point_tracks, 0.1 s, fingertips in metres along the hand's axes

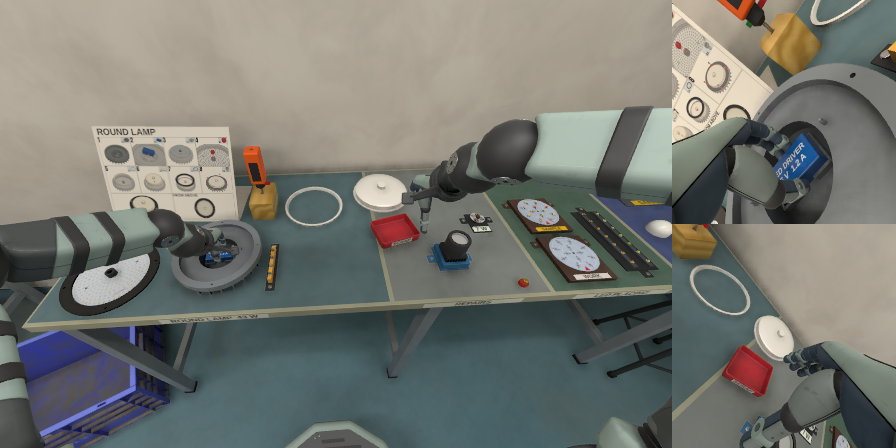R 173 -27 550, 0 68 73, -7 -73 68, 81, tips 13 -10 103, 18 89 104, 3 90 105, -11 90 102. L -323 81 719, -7 68 73, 19 73 -66, 30, tips 12 -18 104, 20 -60 105, 5 -60 105, -8 -36 48. Base. Camera 1455, 0 -68 -73
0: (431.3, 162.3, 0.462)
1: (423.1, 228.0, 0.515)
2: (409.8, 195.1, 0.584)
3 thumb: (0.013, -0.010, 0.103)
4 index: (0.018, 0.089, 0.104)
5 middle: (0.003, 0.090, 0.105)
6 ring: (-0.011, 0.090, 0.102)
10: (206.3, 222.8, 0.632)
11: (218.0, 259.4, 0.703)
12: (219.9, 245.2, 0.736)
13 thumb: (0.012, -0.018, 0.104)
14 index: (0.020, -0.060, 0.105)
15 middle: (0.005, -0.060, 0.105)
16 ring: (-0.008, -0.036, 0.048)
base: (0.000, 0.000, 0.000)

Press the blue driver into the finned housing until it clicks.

0: (430.8, 162.1, 0.464)
1: (422.7, 227.7, 0.516)
2: (409.5, 194.9, 0.585)
10: (207.8, 226.5, 0.639)
11: (219.3, 260.3, 0.715)
12: (220.7, 250.4, 0.738)
13 thumb: (0.018, -0.058, 0.086)
14 index: (0.017, -0.039, 0.098)
15 middle: (0.005, -0.040, 0.097)
16 ring: (-0.008, -0.037, 0.047)
